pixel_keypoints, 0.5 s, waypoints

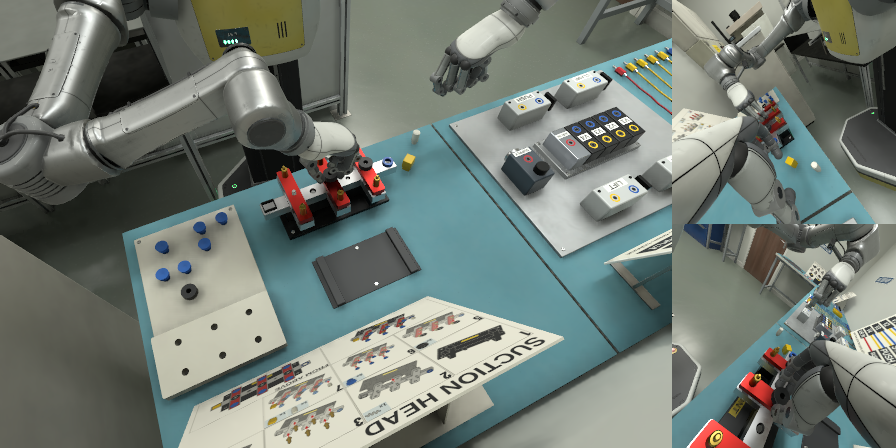R -12 -94 692, -1 52 86, 88 -40 25, 20, tips 16 33 133, 25 69 135, 7 69 134, -12 46 60. L 233 -261 726, 0 51 86, 90 -37 22, 28, tips 15 -20 122, 16 -82 123, 7 -47 80, -11 -43 71. Base. Camera 642, 0 -51 -86

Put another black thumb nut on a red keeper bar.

R492349496487425500499418494t499504499i500498499m500498499r500500500 L638211500630293501607304499t500501500i500500500m500500500r500500500
